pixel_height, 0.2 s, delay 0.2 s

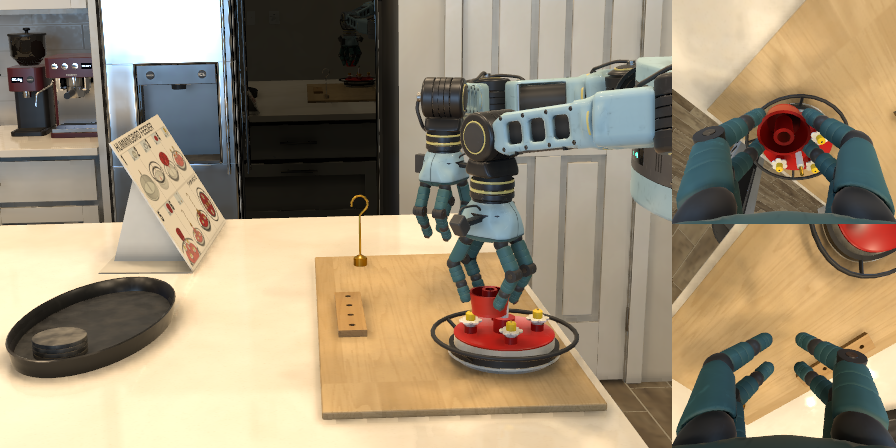R 173 413 1635, 0 100 0, -61 0 -80, 23, tips 19 -19 131, 19 20 131, -19 19 131, -19 -19 131. L 205 428 1325, -1 100 0, -76 -1 65, 36, tips 19 26 131, 19 -27 131, -19 -26 131, -19 26 131. Base. Camera 567, 0 24 97, 100 2 0

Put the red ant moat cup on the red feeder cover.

R442227154500500500501t500499500i500501500m500499500r500500500 L504257166500500499485t500490498i500514496m500516496r500487497 B500500500
